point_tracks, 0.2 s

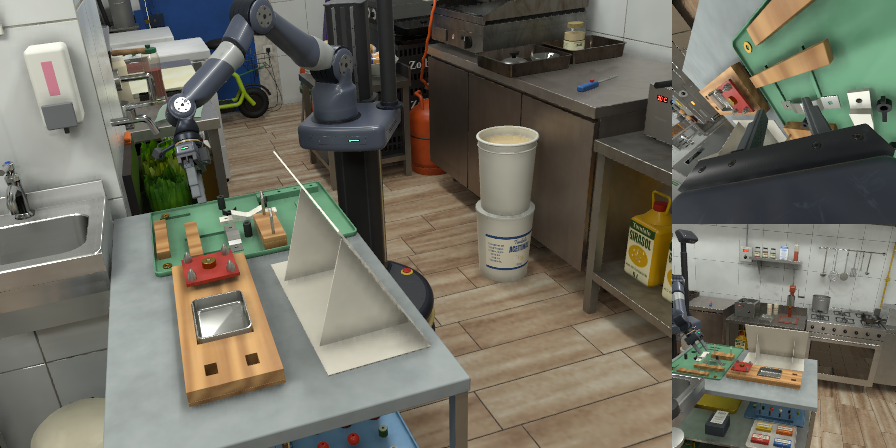R -333 -69 1549, 24 96 -17, 0 18 98, 52. Base. Camera 1556, -8 -90 -43
0: (188.0, 148.7, 1.570)
1: (194.7, 191.5, 1.514)
2: (201.1, 198.0, 1.584)
base: (0.000, 0.000, 0.000)

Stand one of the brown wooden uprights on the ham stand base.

0: (180.7, 153.1, 1.579)
1: (183.2, 195.1, 1.517)
2: (197.2, 201.0, 1.586)
